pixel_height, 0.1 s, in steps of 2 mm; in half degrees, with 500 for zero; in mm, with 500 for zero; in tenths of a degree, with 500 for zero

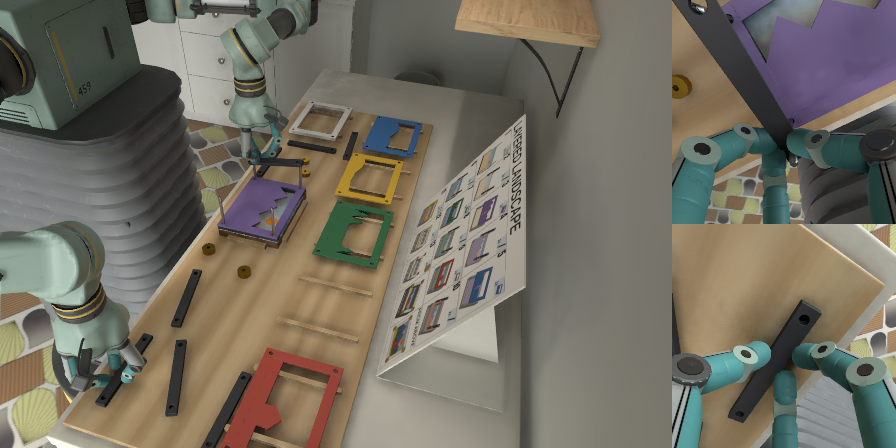R -308 652 401, 0 100 0, -96 0 27, 17, tips 0 -20 147, 13 8 147, -12 8 148. L -146 586 870, 2 100 -4, -27 -3 -96, 6, tips 0 11 138, 8 -9 143, -1 -10 144. Base. Camera 1499, 2 66 75, 100 -3 0

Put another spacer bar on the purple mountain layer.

R115370423500500500483t500501499i495497500m506496499 L258157456501500501509t500485495i477519481m524523476 B500500500
